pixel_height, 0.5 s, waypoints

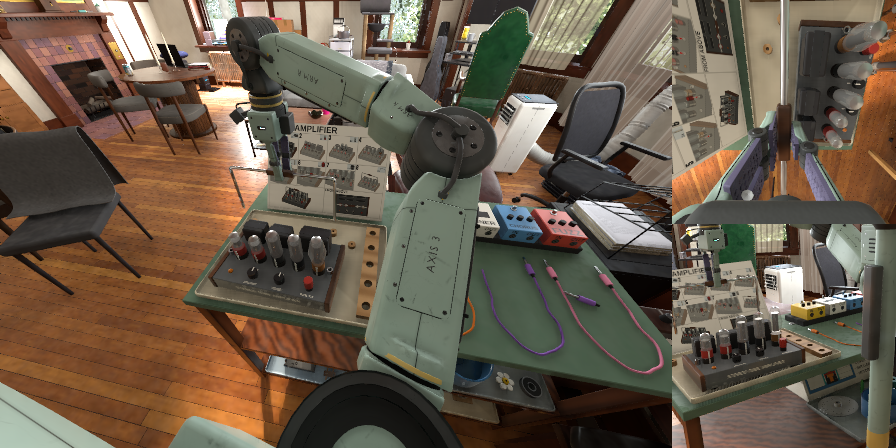R -136 286 487, 0 100 1, -20 1 -98, 15. Base. Camera 536, 0 69 72, 100 0 0

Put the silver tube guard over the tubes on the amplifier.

R269200241499497501491 B499500500
